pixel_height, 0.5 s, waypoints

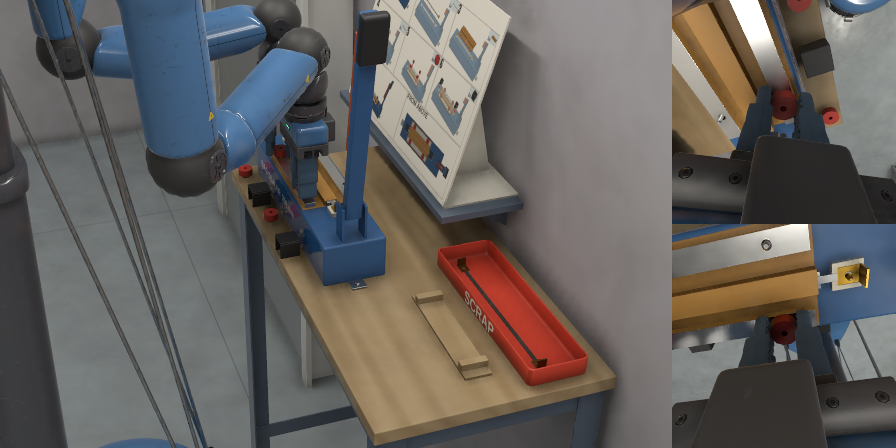R -47 879 1516, 0 100 0, 32 0 -95, 23. L -88 878 1639, 0 100 0, -98 0 19, 23. Base. Camera 974, 0 53 85, 100 0 0

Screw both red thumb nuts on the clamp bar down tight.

R304184095500589500515 L279146097500589500515 B500500500
